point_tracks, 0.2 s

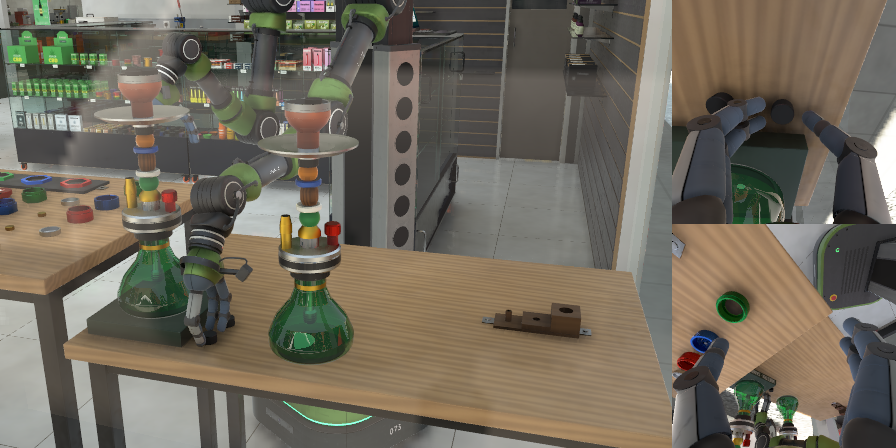R -420 -208 1722, 10 98 17, 83 -18 54, 126, tips 0 -72 145, 12 71 146, -12 71 147. L -225 186 1215, 1 95 31, -29 30 -91, 40, tips 0 29 146, 12 -28 147, -12 -28 147. Base. Camera 1277, 0 -95 -31
0: (159.8, 91.1, 1.702)
1: (138.2, 143.1, 1.683)
2: (194.1, 136.6, 1.761)
3: (0.000, -0.072, 0.145)
4: (0.012, 0.071, 0.146)
5: (-0.012, 0.071, 0.147)
10: (202.7, 265.1, 1.178)
11: (199.2, 336.3, 1.187)
12: (214.8, 321.5, 1.242)
13: (0.000, 0.029, 0.146)
14: (0.012, -0.028, 0.147)
15: (-0.012, -0.028, 0.147)
base: (0.000, 0.000, 0.000)

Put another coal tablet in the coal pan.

0: (159.9, 91.1, 1.702)
1: (138.2, 143.1, 1.684)
2: (194.2, 136.5, 1.762)
10: (203.0, 266.9, 1.178)
11: (199.4, 338.0, 1.188)
12: (215.1, 323.1, 1.242)
14: (0.012, -0.029, 0.146)
